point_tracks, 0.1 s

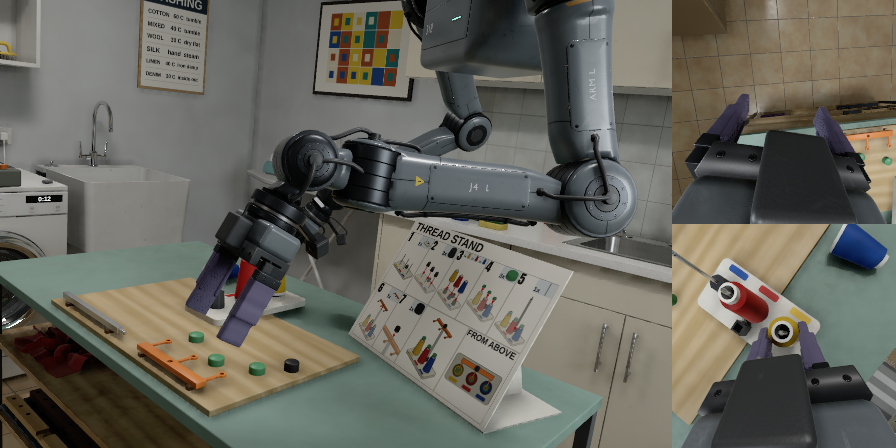R -136 80 1408, -65 75 13, -3 -19 98, 40. L -139 106 667, -49 87 -9, -53 -22 82, 94. Base. Camera 1280, 10 -98 -19
0: (310.5, 218.9, 1.393)
1: (278.1, 259.2, 1.378)
2: (279.6, 253.1, 1.437)
10: (267.2, 224.9, 0.678)
11: (198.0, 299.1, 0.714)
12: (234.0, 333.4, 0.620)
base: (0.000, 0.000, 0.000)

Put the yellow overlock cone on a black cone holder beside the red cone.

0: (310.3, 221.3, 1.394)
1: (278.4, 259.6, 1.398)
2: (279.0, 257.4, 1.419)
10: (267.1, 224.8, 0.678)
11: (197.9, 299.0, 0.714)
12: (233.9, 333.4, 0.620)
